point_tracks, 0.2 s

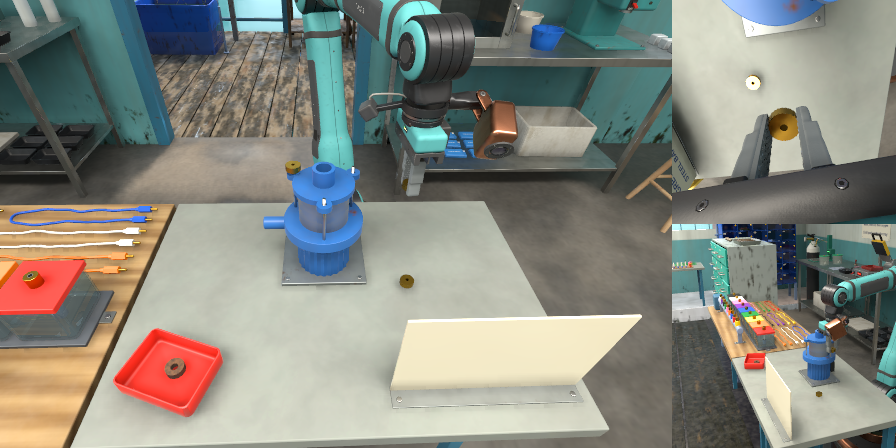R 131 -72 651, -2 75 66, -14 -66 74, 24. Camera 582, 2 -75 -66
0: (420.9, 118.9, 0.571)
1: (413.1, 189.9, 0.634)
2: (405.8, 175.5, 0.667)

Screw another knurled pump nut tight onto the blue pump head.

0: (399.0, 88.3, 0.553)
1: (396.9, 161.6, 0.623)
2: (382.3, 152.9, 0.643)
